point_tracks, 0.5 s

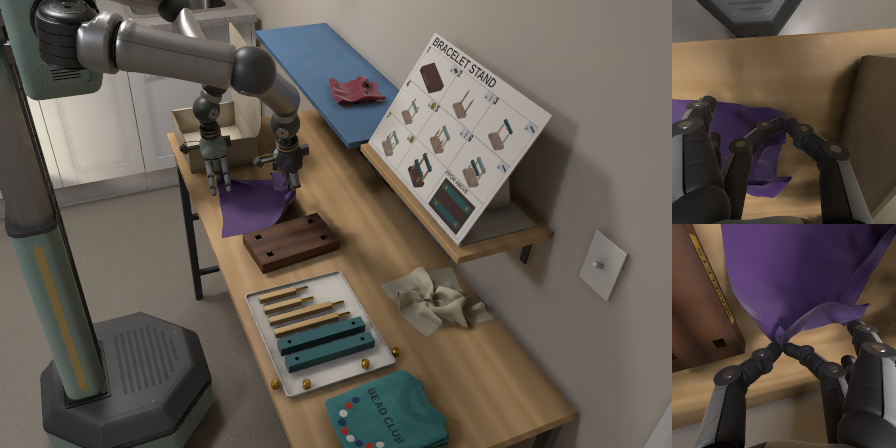R -127 -118 1772, 1 60 80, -40 -73 55, 1, tips 0 -12 145, 23 77 145, 0 7 146, -23 77 145. L -363 -152 1911, 1 74 67, -26 -65 72, 0, tips 0 10 146, 23 -81 143, 0 -5 148, -23 -84 143. Base. Camera 1113, 3 -79 -61
0: (287.4, 152.9, 1.676)
1: (291.7, 184.3, 1.766)
2: (289.2, 179.3, 1.778)
3: (0.000, -0.012, 0.145)
4: (0.023, 0.077, 0.145)
5: (0.000, 0.007, 0.146)
6: (-0.023, 0.077, 0.145)
10: (211.4, 141.3, 1.831)
11: (216.7, 171.7, 1.919)
12: (217.5, 175.5, 1.904)
13: (0.000, 0.010, 0.146)
14: (0.023, -0.081, 0.143)
15: (0.000, -0.005, 0.148)
16: (-0.023, -0.084, 0.143)
base: (0.000, 0.000, 0.000)

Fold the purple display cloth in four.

0: (287.4, 152.9, 1.676)
1: (291.7, 184.2, 1.766)
2: (289.2, 179.3, 1.777)
3: (0.000, -0.005, 0.141)
5: (0.000, -0.003, 0.141)
10: (207.7, 140.8, 1.839)
11: (212.2, 169.6, 1.931)
12: (213.3, 173.6, 1.918)
13: (0.000, -0.002, 0.141)
14: (0.023, -0.078, 0.145)
15: (0.000, 0.013, 0.139)
16: (-0.023, -0.078, 0.145)
